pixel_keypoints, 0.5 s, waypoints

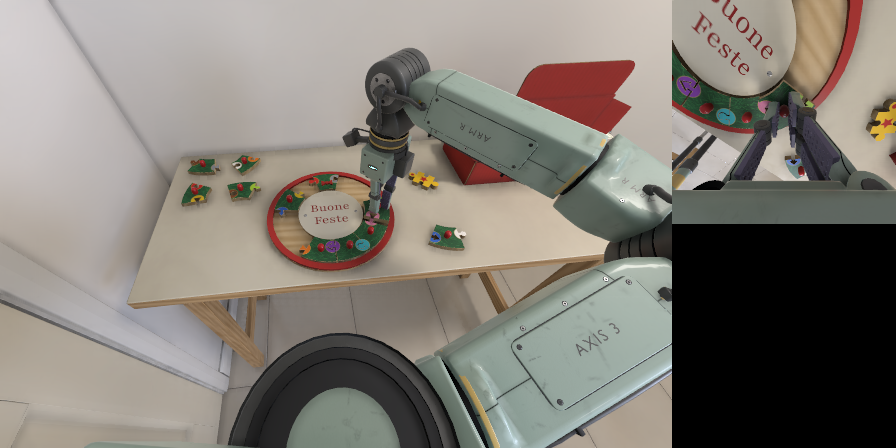R 87 -46 574, 0 62 78, 60 -63 50, 11. Camera 470, 0 -62 -78

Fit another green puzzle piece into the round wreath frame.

R546403516535475517542465511
